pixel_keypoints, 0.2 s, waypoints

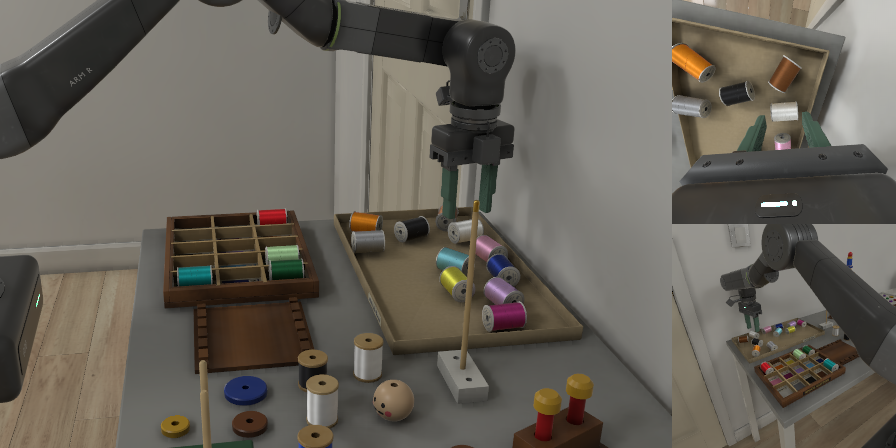R 191 -26 1161, -1 93 38, 90 -15 40, 51. Base. Camera 471, 1 -93 -38

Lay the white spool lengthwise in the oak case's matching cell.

R636355501609480501649470501 B500500500
